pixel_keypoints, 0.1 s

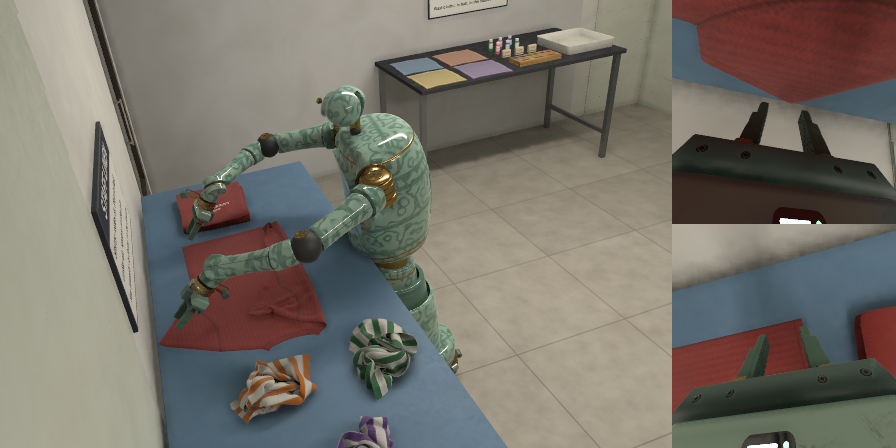R -546 36 2204, -49 82 29, -32 -47 82, 44. L -480 294 1801, -60 77 21, 31 46 -83, 43. Base. Camera 1986, -9 -85 -51

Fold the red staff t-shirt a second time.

R366487506353532505352520505 L363607505343659504341640504 B500500500
